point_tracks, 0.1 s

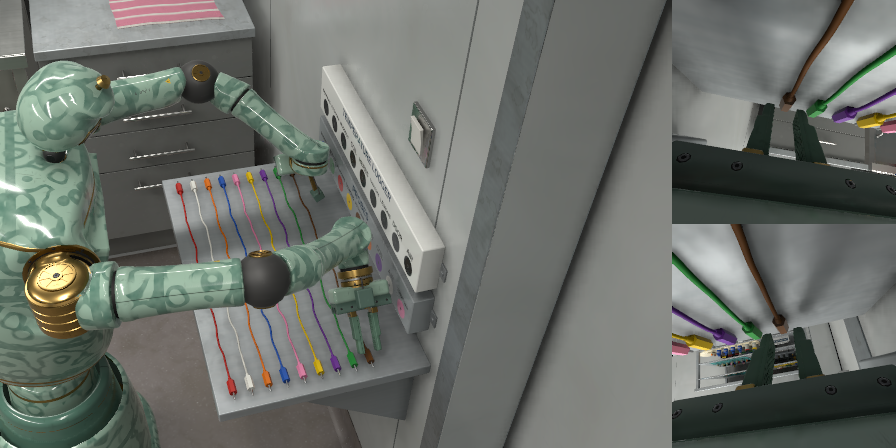R 64 236 1558, 18 98 -1, 95 -18 25, 23. L -108 -142 1949, -25 1 97, -95 18 -25, 23. Base. Camera 1269, 5 -72 -69
0: (356.5, 283.8, 1.559)
1: (357.3, 347.0, 1.553)
2: (378.2, 342.3, 1.564)
10: (301.2, 160.2, 1.833)
11: (282.0, 166.0, 1.943)
12: (299.1, 163.3, 1.954)
base: (0.000, 0.000, 0.000)

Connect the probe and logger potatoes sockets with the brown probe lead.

0: (355.7, 288.5, 1.569)
1: (356.6, 351.3, 1.563)
2: (377.4, 346.5, 1.573)
10: (300.5, 164.5, 1.841)
11: (281.8, 170.0, 1.952)
12: (298.9, 167.3, 1.963)
